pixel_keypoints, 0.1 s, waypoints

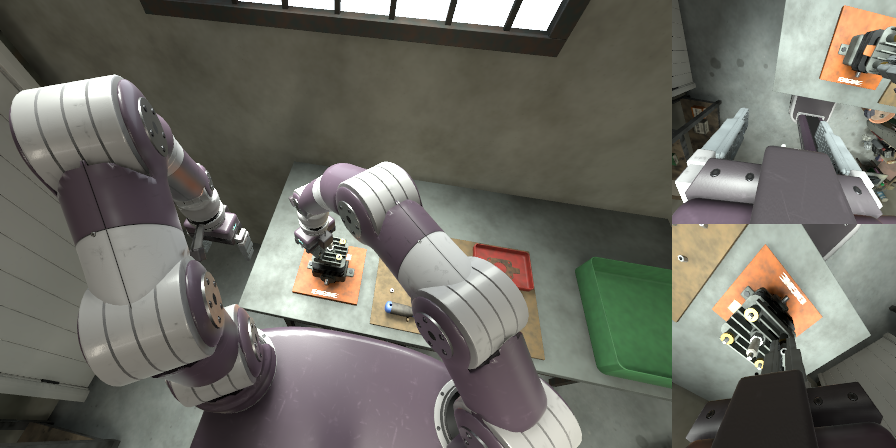R -50 71 844, 0 55 83, -69 61 -40, 9. L -251 58 723, 0 56 83, 98 17 -11, 94. Base. Camera 1720, 0 -55 -84

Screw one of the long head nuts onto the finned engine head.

R478501499483533497478541501 L374492500414543500368529500 B500500500
